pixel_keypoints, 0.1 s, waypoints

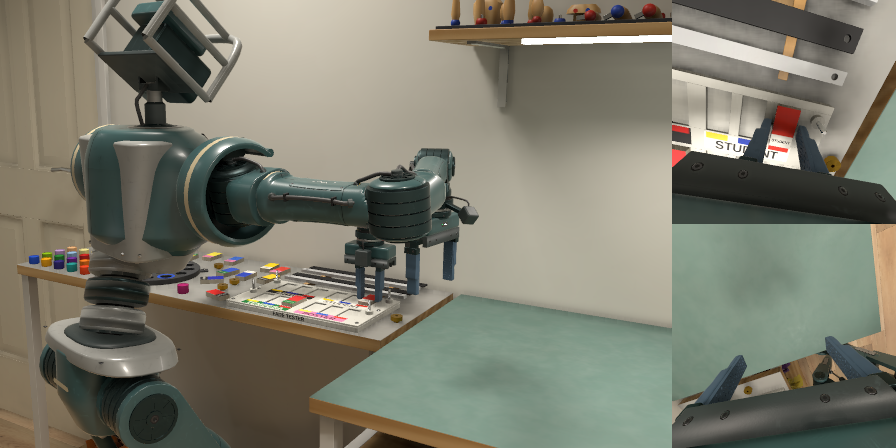R 173 102 1303, 0 98 19, -63 15 -76, 110. L 78 163 1657, 0 98 20, 86 10 -49, 35. Base. Camera 514, 1 -98 -19

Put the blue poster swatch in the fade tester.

R595485500612571500574594500 L527498505536577505516572505 B500500500
